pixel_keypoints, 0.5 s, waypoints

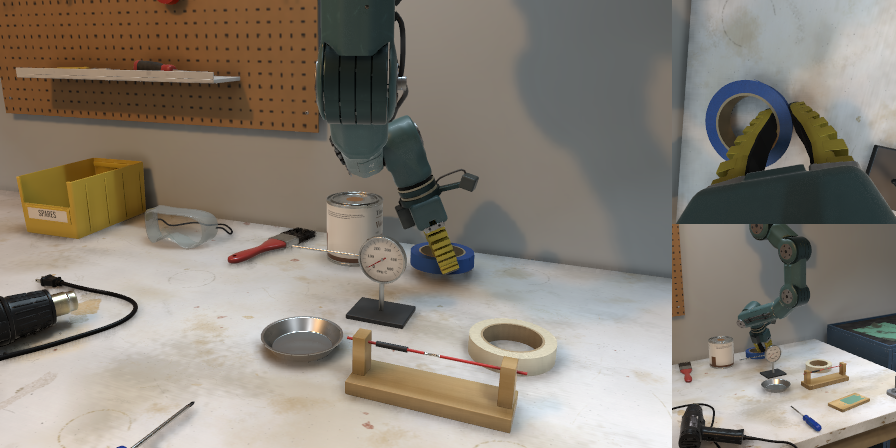R 192 71 1021, 39 88 29, 3 30 -95, 14. Base. Camera 398, 0 -96 -29

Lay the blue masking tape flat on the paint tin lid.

R618372453640468451644474458
